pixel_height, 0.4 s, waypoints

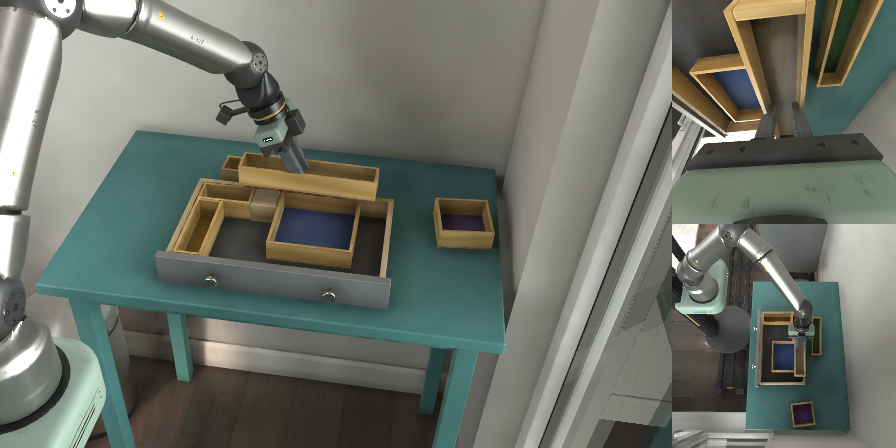R -36 769 1074, 42 90 -5, 15 -1 99, 22. Camera 884, 2 64 77, 100 -4 0

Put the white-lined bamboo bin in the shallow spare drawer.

R281199115499503501507
